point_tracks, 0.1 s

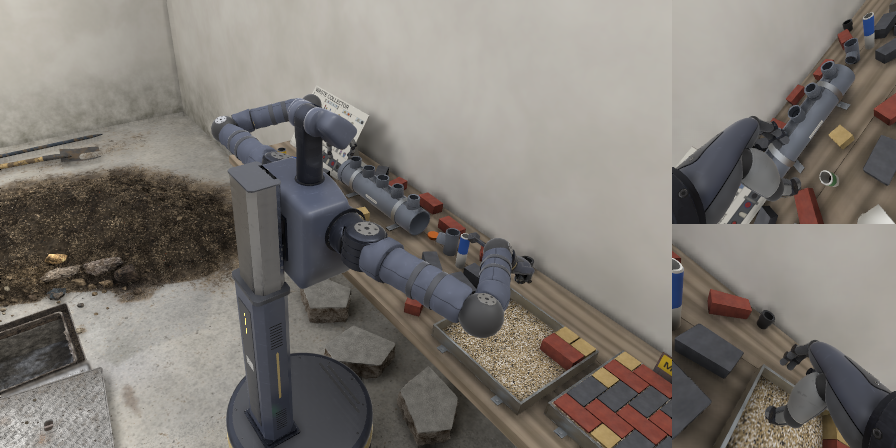R 517 179 1533, 6 79 61, 82 -38 41, 66, tips 15 7 124, 24 87 126, 6 88 125, -10 41 65, -21 39 60. L 16 -255 1906, -2 82 57, -98 10 -17, 54, tips 15 -13 125, 24 -81 126, 6 -81 125, -10 -40 66, -22 -39 59. Base. Camera 1875, 2 -83 -56
0: (515.0, 252.9, 1.460)
1: (499.0, 289.7, 1.515)
2: (518.7, 277.2, 1.551)
3: (0.015, 0.007, 0.124)
4: (0.024, 0.087, 0.126)
5: (0.006, 0.088, 0.125)
6: (-0.010, 0.041, 0.065)
7: (-0.021, 0.039, 0.060)
10: (340.0, 123.8, 1.838)
11: (329.5, 154.8, 1.900)
12: (349.0, 153.4, 1.912)
13: (0.015, -0.013, 0.125)
14: (0.024, -0.081, 0.126)
15: (0.006, -0.081, 0.125)
16: (-0.010, -0.040, 0.066)
17: (-0.022, -0.039, 0.059)
base: (0.000, 0.000, 0.000)

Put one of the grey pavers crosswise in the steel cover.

0: (503.7, 242.1, 1.505)
1: (487.4, 278.5, 1.557)
2: (506.5, 267.4, 1.595)
3: (0.015, 0.006, 0.124)
5: (0.006, 0.088, 0.126)
7: (-0.021, 0.040, 0.060)
10: (340.1, 123.8, 1.839)
11: (329.6, 154.8, 1.900)
12: (349.1, 153.4, 1.913)
15: (0.007, -0.082, 0.125)
17: (-0.022, -0.040, 0.058)
